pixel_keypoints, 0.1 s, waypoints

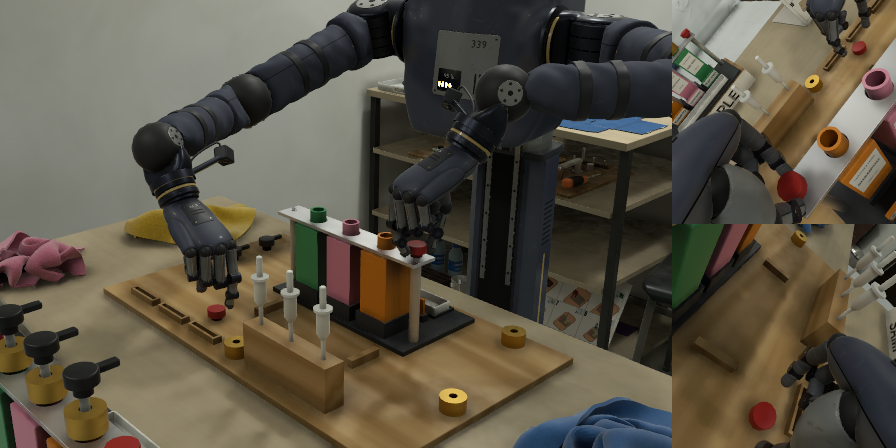R -173 97 1216, 0 94 35, 67 26 -70, 35, tips 15 12 125, 15 81 125, 6 44 74, -10 40 66, -22 39 59. L 105 28 1104, -1 94 35, 94 -12 33, 10, tips 15 -28 124, 15 -62 125, 6 -45 63, -11 -43 56, -22 -42 51. Base. Camera 1371, 0 -94 -35

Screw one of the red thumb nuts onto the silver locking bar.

R375482500367589501391609498t500500500i500501500m500500500r500501499l501500500 L581398500585531494570527509t505463483i507536481r500500500l500500500 B500500500
